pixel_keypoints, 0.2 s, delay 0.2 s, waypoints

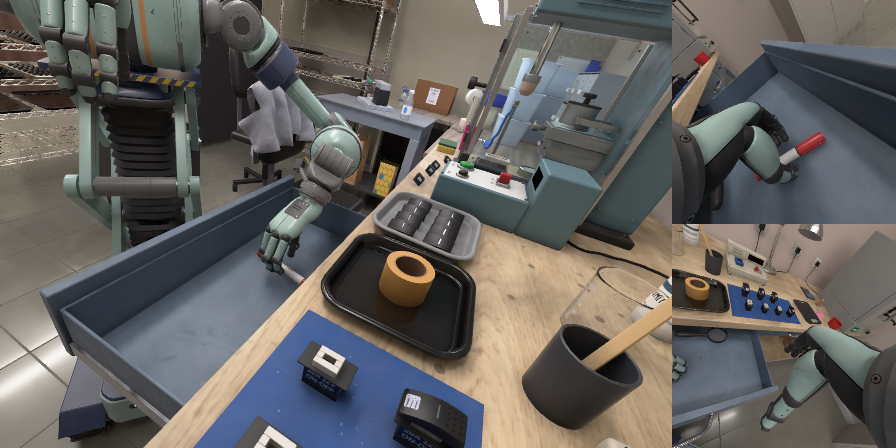R -261 -170 351, -18 84 51, 36 54 -76, 96, tips 15 -12 123, 21 106 124, 4 106 125, -13 107 122. L -113 70 622, -18 84 51, 58 -33 75, 41, tips 15 -19 124, 21 -75 125, 4 -75 125, -12 -76 122. Camera 431, 18 -84 -52

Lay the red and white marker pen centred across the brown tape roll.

R254111503 L450481511454546506435563514t500500500i500501500m500500500r500500500
